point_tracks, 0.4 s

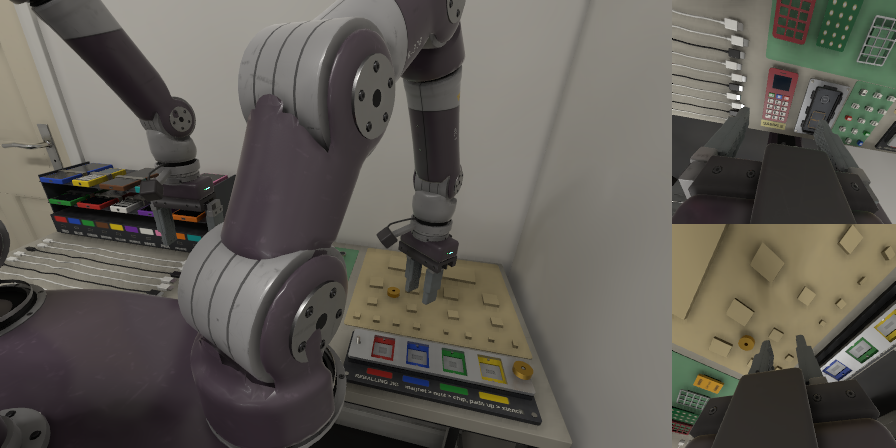R 163 127 613, -1 90 43, 54 37 -76, 34. L -271 31 605, -1 90 44, 98 11 -19, 94. Base. Camera 438, 1 -90 -44
0: (428.1, 233.8, 0.561)
1: (409.7, 282.0, 0.633)
2: (430.6, 296.7, 0.592)
10: (179.9, 178.5, 0.553)
11: (219.7, 242.6, 0.594)
12: (166.4, 235.7, 0.616)
base: (0.000, 0.000, 0.000)

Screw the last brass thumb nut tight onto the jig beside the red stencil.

0: (407.5, 223.8, 0.596)
1: (387.9, 273.2, 0.659)
2: (414.1, 280.3, 0.638)
10: (179.8, 178.5, 0.553)
11: (219.7, 242.6, 0.594)
12: (166.4, 235.8, 0.616)
